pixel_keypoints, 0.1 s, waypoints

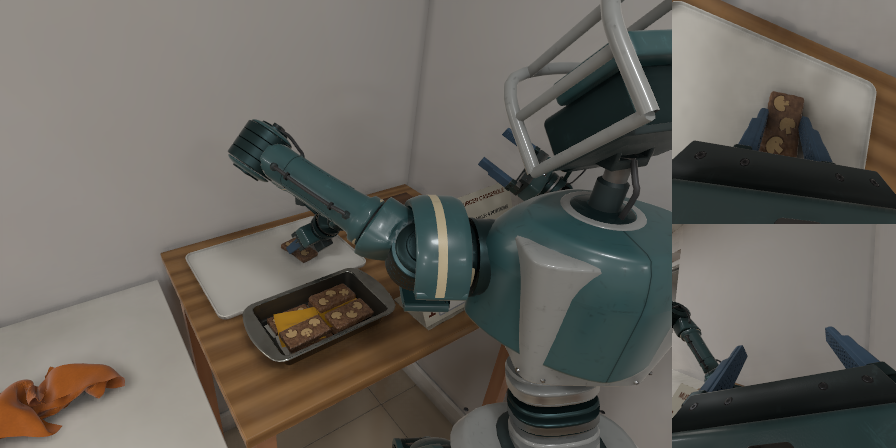R 351 -163 947, -76 -64 13, 61 -62 49, 110. L -96 55 1136, -51 38 77, 70 -33 63, 44. Base. Camera 678, 2 -85 -53

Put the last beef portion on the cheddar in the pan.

R705438500 L485498493470517491454529496 B499500500
